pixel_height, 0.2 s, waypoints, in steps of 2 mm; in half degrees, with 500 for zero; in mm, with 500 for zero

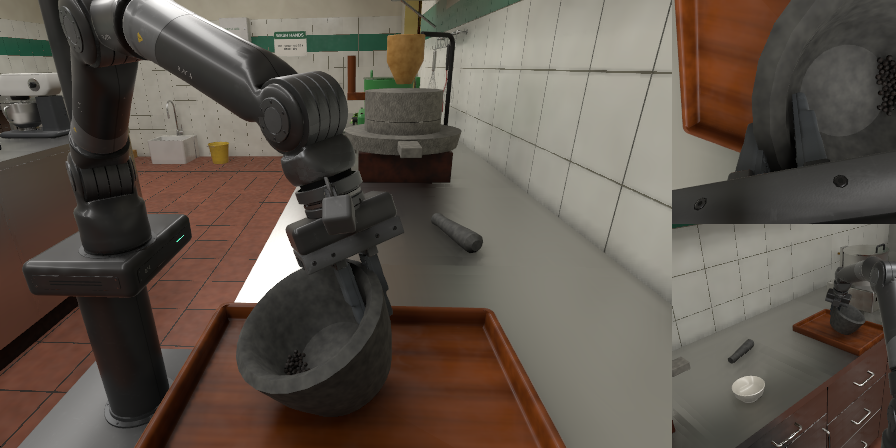R 36 251 366, 32 94 -15, -90 24 -37, 17. Camera 1219, -1 37 93, 100 2 0

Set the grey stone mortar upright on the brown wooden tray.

R381314478491500518485
